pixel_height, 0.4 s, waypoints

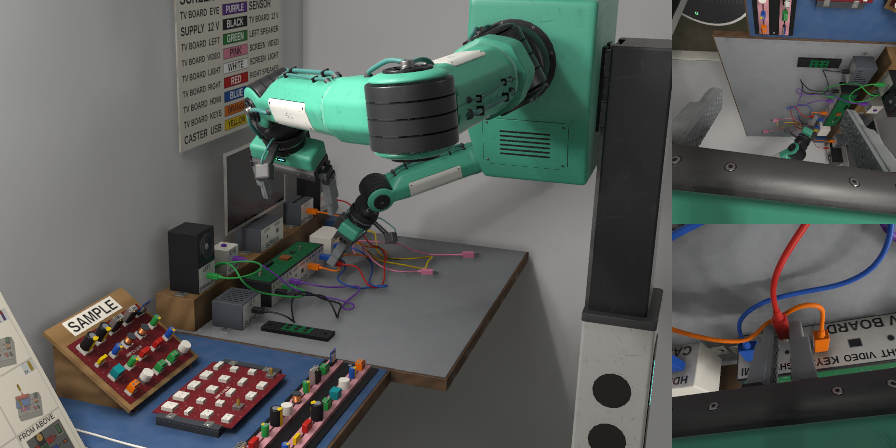R 4 760 2229, -47 86 19, -36 1 -93, 11. L -55 414 1523, 15 86 49, -89 -10 45, 110. Base. Camera 803, 0 29 96, 100 -1 0

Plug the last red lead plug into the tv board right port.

R330257046498501497489 L298197389 B500500500
